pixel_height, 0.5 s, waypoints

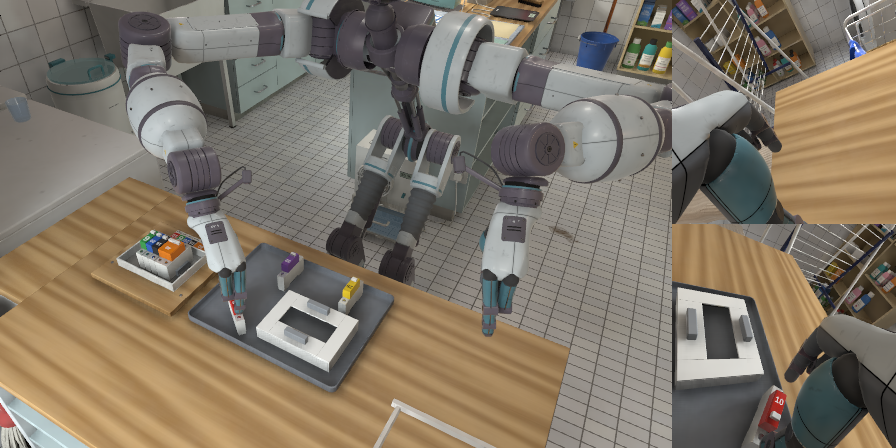R -197 755 722, 0 100 -1, 38 -1 -92, 45, tips 21 13 153, 21 102 155, 8 54 93. L 259 631 586, 1 100 1, 19 -1 98, 61, tips 21 -3 153, 21 -113 155, 9 -54 93. Camera 848, 1 63 78, 100 -1 0

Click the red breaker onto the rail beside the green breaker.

R233297070500501500465t500519500i502479500m500500500 L486300217500499500499t500500500i500500500m500500500
